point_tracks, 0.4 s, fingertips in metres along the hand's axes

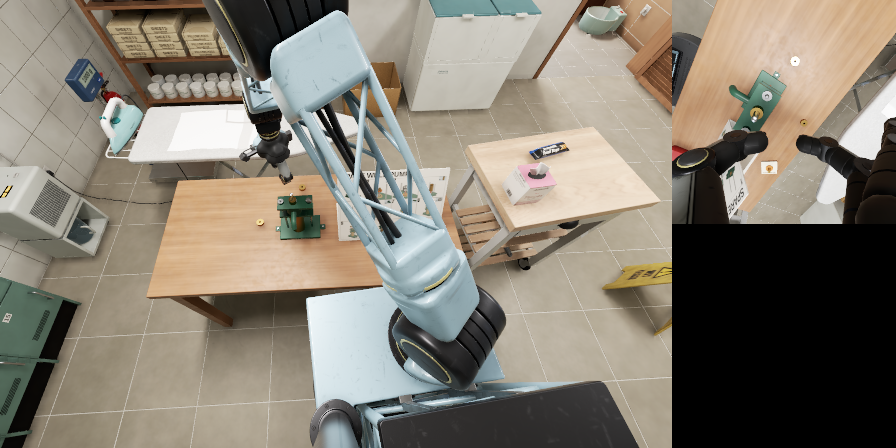R -194 -179 961, -4 43 90, -55 -76 34, 33, tips 0 -32 159, 30 125 157, 0 25 160, -30 124 158. Base. Camera 1879, 0 -49 -87
0: (271.8, 146.2, 0.852)
1: (281.4, 175.7, 0.952)
2: (273.8, 164.6, 0.970)
3 thumb: (0.000, -0.032, 0.159)
4 index: (0.030, 0.125, 0.157)
5 middle: (0.000, 0.025, 0.160)
6 ring: (-0.030, 0.124, 0.158)
base: (0.000, 0.000, 0.000)

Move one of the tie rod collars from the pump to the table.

0: (270.6, 165.1, 0.875)
1: (279.3, 191.9, 0.974)
2: (274.1, 180.6, 0.993)
3 thumb: (0.000, -0.028, 0.158)
6 ring: (-0.030, 0.125, 0.156)
